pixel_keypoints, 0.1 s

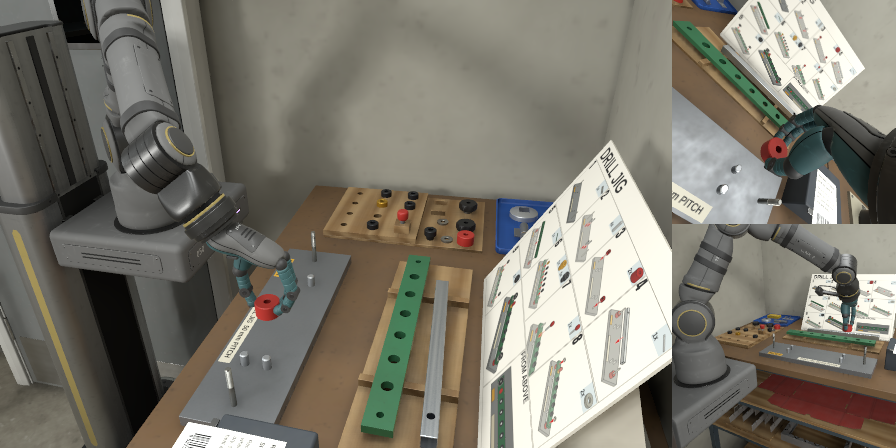R -85 97 665, 4 88 48, 95 11 -28, 25, tips 13 18 104, 20 56 105, 6 56 105. Base. Camera 534, -4 -88 -48

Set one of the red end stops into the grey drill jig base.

R378522428381651431404657436t501513497i499494498m500494498 B500500500
